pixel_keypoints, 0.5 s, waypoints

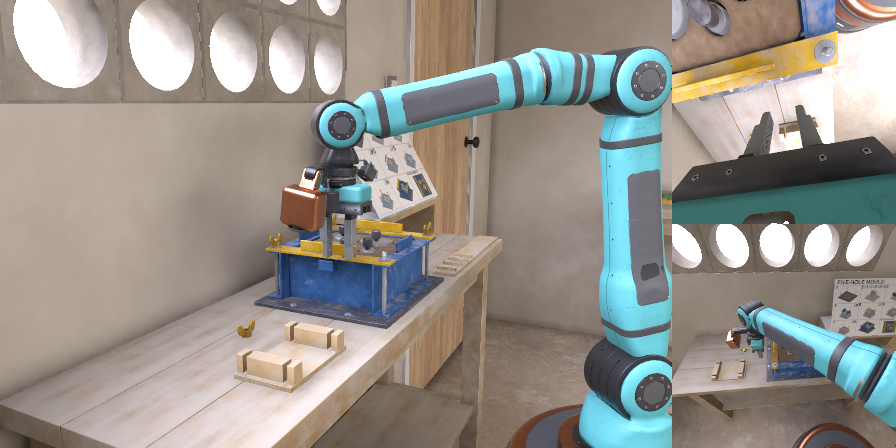R 4 49 1047, 1 98 20, 88 9 -46, 33. Camera 385, -1 -98 -20

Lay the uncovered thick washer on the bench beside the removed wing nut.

R548428522535523521560528522
